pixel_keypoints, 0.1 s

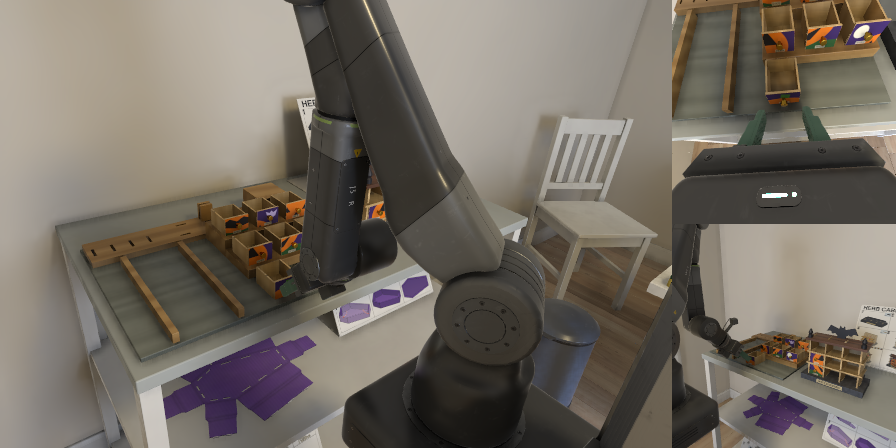R -65 112 848, -48 35 80, 79 -23 57, 52. Base. Camera 547, 7 -89 -45

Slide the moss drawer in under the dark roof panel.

R492565508452596518472586497 B500500500
